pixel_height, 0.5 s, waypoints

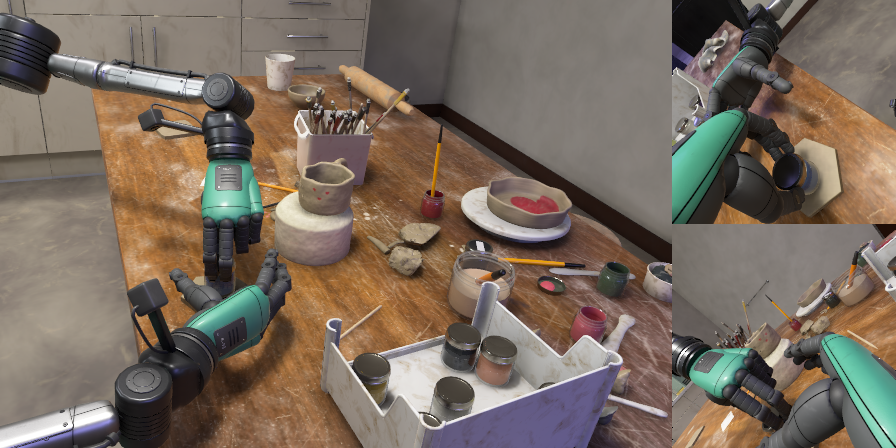R -97 413 611, -29 6 95, 95 -8 30, 96, tips 15 -12 123, 22 105 124, 4 106 125, -12 107 122, -28 103 103. L -118 450 678, 1 100 0, -17 0 99, 36, tips 15 -21 124, 24 -71 125, 7 -71 125, -10 -40 59, -21 -40 54. Camera 506, 4 49 87, 100 -9 0

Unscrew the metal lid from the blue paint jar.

Rt500500500i500500500m500500500r499500500l500501499 L218247078500500500484t502473493i498514497m499513496r499498497l500499498
